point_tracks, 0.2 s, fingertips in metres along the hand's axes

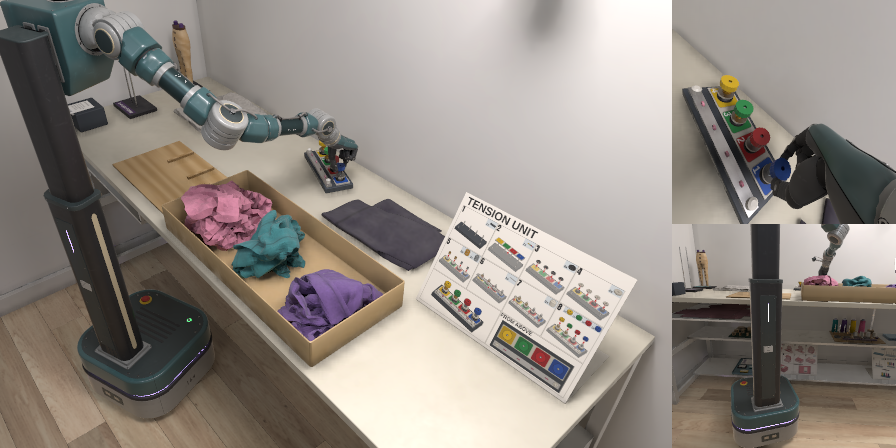R 14 -188 1828, 0 80 60, 68 -44 59, 15, tips 15 27 124, 15 67 125, 7 45 63, -10 42 56, -22 41 51. Base. Camera 1827, 0 -80 -60
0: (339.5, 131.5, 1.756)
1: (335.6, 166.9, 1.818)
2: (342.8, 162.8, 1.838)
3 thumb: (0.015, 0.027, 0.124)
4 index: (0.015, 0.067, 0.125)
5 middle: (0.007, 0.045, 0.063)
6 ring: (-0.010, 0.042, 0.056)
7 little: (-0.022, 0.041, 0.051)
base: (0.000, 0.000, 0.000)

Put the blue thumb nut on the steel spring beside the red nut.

0: (339.8, 131.5, 1.757)
1: (337.3, 166.0, 1.822)
2: (341.5, 163.7, 1.834)
3 thumb: (0.016, 0.044, 0.120)
4 index: (0.017, 0.050, 0.120)
5 middle: (0.007, 0.045, 0.062)
6 ring: (-0.011, 0.042, 0.057)
7 little: (-0.021, 0.041, 0.052)
base: (0.000, 0.000, 0.001)
